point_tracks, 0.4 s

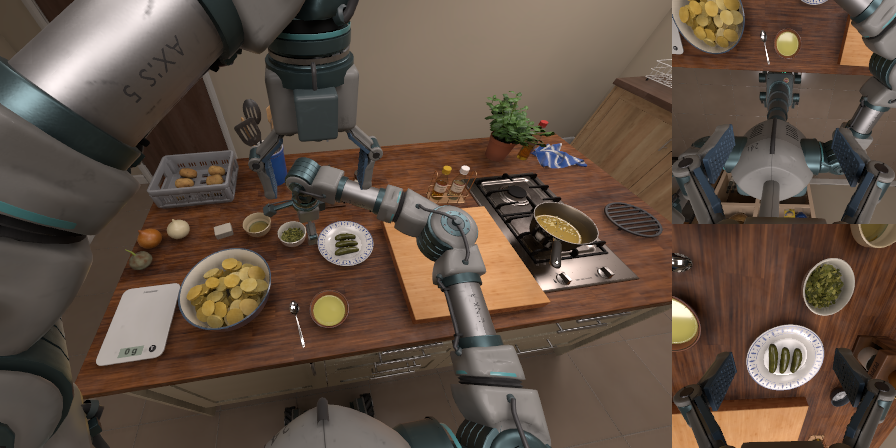R -82 9 763, -6 52 86, -31 -82 48, 96. L -21 -43 311, 0 65 76, 99 -11 10, 96. Base. Camera 765, 0 -65 -76
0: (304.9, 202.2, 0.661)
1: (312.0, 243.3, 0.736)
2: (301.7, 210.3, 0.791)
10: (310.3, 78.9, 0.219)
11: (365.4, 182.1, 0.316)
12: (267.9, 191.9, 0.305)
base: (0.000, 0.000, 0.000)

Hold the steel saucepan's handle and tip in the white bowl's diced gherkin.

0: (297.5, 204.9, 0.688)
1: (302.6, 236.0, 0.777)
2: (297.8, 220.0, 0.805)
10: (310.4, 78.7, 0.219)
11: (365.4, 182.0, 0.316)
12: (268.0, 191.8, 0.305)
